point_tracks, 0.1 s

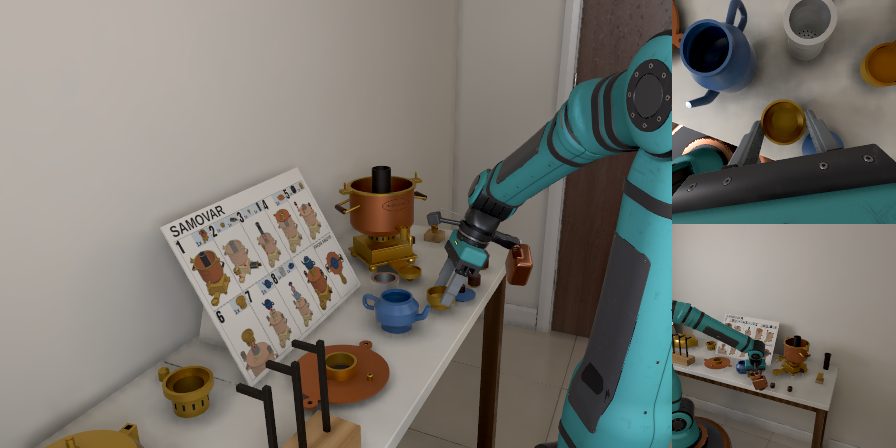R 220 139 1158, -39 87 30, -2 -33 94, 57. Camera 564, -4 -94 -33
0: (469.2, 240.4, 1.122)
1: (446.3, 299.8, 1.121)
2: (438.9, 283.1, 1.194)

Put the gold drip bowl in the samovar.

0: (463.4, 223.5, 1.133)
1: (438.2, 280.8, 1.139)
2: (435.4, 266.2, 1.208)
